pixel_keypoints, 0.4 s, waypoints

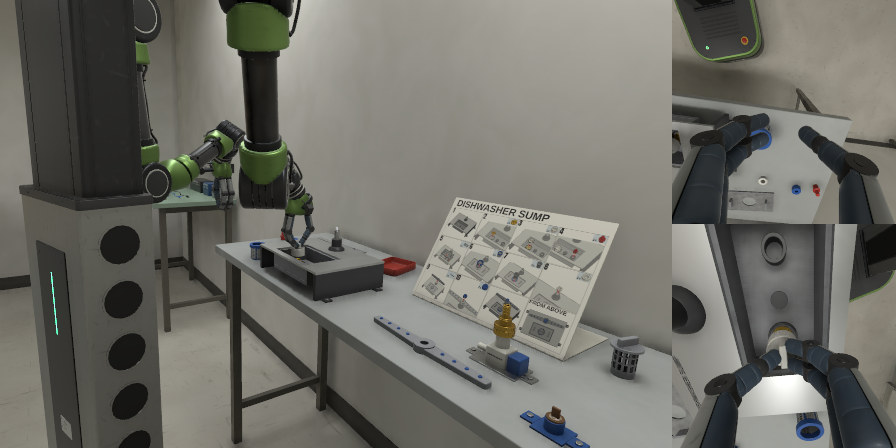R -117 56 1304, -5 98 19, -83 7 -56, 3, tips 0 -11 145, 12 9 147, -12 9 147. L -379 -67 1413, -3 98 19, -61 -17 77, 31, tips 0 25 146, 12 -24 147, -12 -24 146. Base. Camera 413, 4 -98 -19

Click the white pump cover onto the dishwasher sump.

R462479505463536501459537505t500509496i500493497m500493497 L385414500384467497388470503t500500500i500500500m500500500 B500500500
